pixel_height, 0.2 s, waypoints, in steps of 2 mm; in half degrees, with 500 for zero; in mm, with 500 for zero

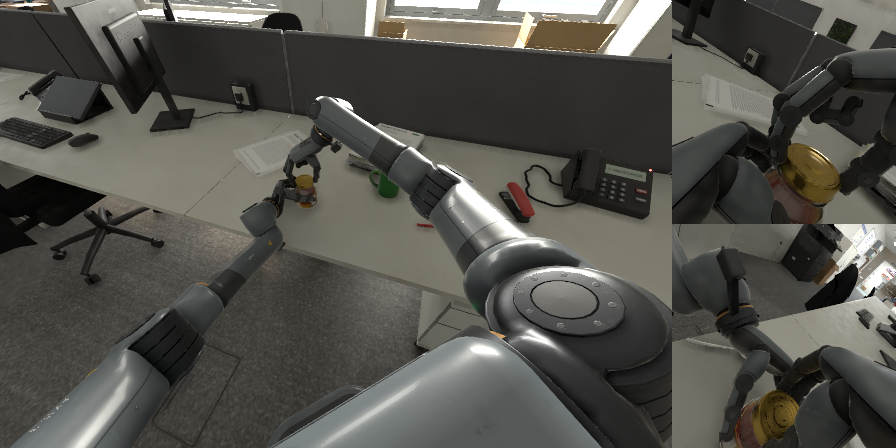R -99 469 604, 1 100 0, -100 1 -3, 50, tips 16 15 124, 27 82 125, 6 81 124, -13 42 57. L -107 522 609, 77 41 49, 53 1 -85, 62, tips 17 0 124, 26 -78 125, 6 -79 124, -15 -76 121. Camera 1302, 0 75 66, 100 0 0

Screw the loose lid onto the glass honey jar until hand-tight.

R304178417500519500485t505543486i498474495m500477493r500501499 L303190391500500500486t503457496i498524494m500512498r500508498
